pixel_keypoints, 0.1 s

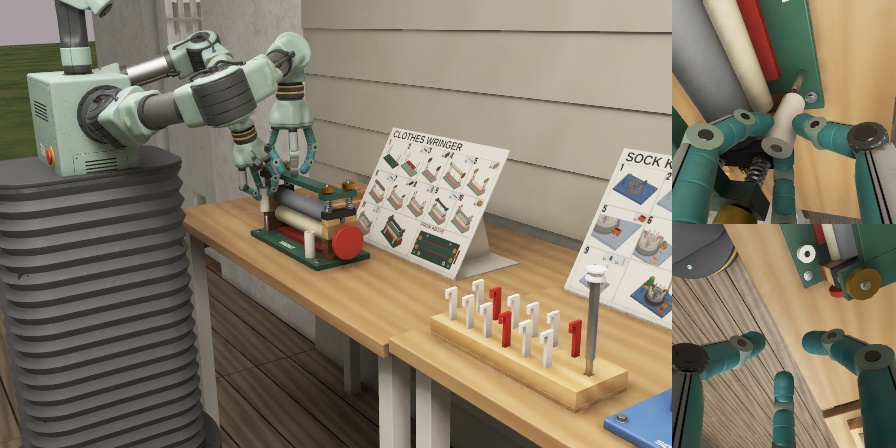R -91 -117 1568, 3 96 28, 92 9 -38, 35, tips 0 -26 146, 22 13 147, -22 12 146. L -185 -80 1860, 23 84 49, -64 50 -58, 18, tips 0 16 145, 15 -9 146, -14 -8 146. Base. Camera 566, -3 -96 -28

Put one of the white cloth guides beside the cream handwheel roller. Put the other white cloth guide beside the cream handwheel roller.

R454333500444416501469418499t500501500i500500500m500501499 L414391498424457501431450496t501490495i478509487m519504490 B500500500
